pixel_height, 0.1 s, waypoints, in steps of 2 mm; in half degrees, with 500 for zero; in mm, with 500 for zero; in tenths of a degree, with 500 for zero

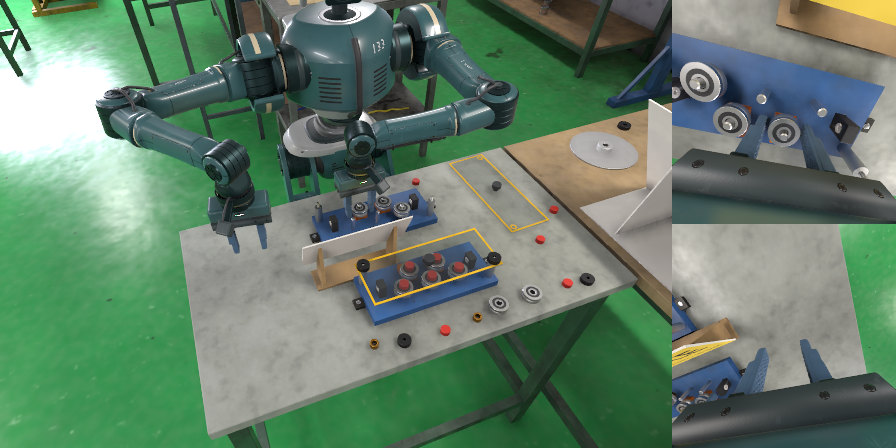R -198 663 589, 1 100 -1, -99 1 -17, 45. L 33 755 778, 1 100 0, -94 1 -33, 47. Base. Camera 1656, -2 72 69, 100 3 0

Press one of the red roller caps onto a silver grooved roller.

R249243497 L359202461501500500500 B499500500
